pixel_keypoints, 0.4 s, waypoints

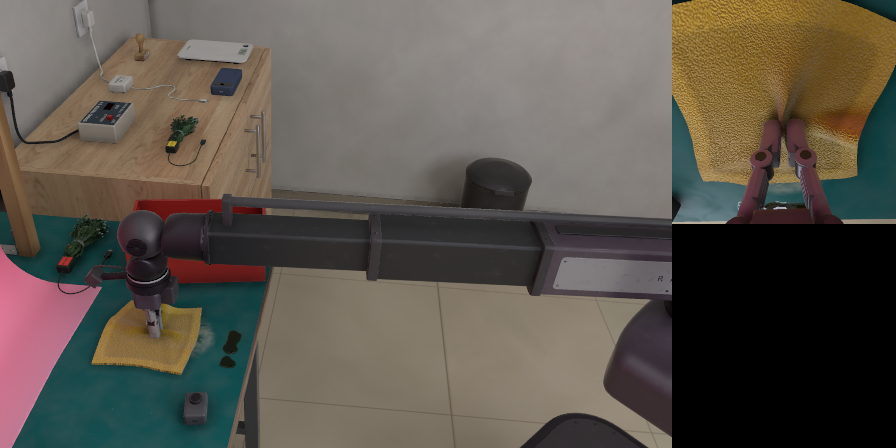R -305 177 1069, -6 83 56, 5 -56 83, 4. Camera 1531, 6 -82 -57

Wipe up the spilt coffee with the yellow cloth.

R335588481340678484343665480
